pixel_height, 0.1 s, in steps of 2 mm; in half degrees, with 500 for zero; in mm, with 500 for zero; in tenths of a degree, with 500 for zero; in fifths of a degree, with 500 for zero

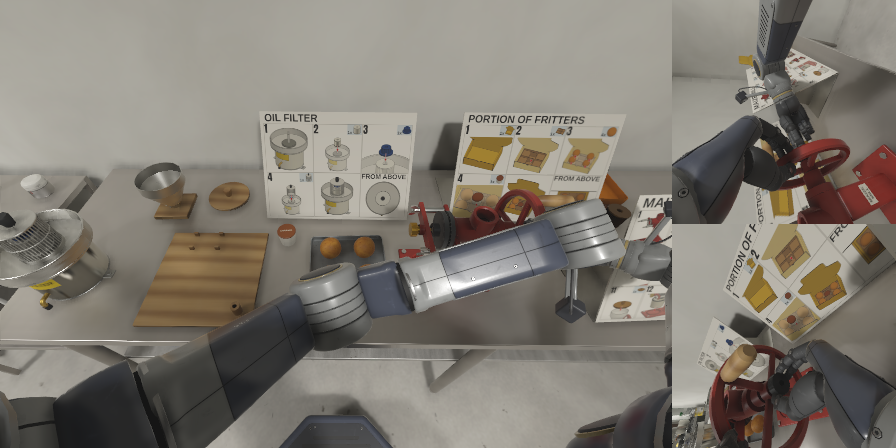R 425 490 389, -99 7 14, 16 49 86, 26, tips 13 25 124, 24 66 125, 7 66 124, -10 41 57, -21 40 52. L 390 422 330, 1 73 68, -100 0 1, 12, tips 16 -33 124, 24 -60 125, 8 -60 124, -10 -43 56, -22 -42 51. Base. Head 0 50. Camera 1478, 0 77 64, 100 0 0

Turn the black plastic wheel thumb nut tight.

R531230494498500500485t505523493i498488497m499491497r499501499l500500500 L545233528500500500488t504472488i497516494m498514493r500500500l501501501 B500500500
